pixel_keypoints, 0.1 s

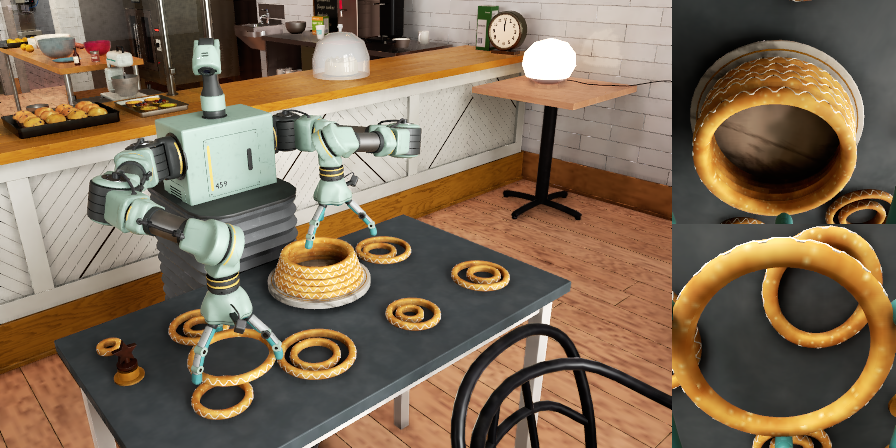R -202 254 1189, 3 92 39, -100 0 8, 142, tips 0 -91 139, 78 45 140, -79 45 140. L -3 24 1554, 4 92 39, 99 1 -14, 142, tips 0 97 137, 86 -50 136, -86 -50 136. Base. Camera 759, -3 -92 -40

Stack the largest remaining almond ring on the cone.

R404577538450657537371656536t500513505i480489508m520489508 L513437528545503528484501526t500494505i493504505m507504505 B500500500
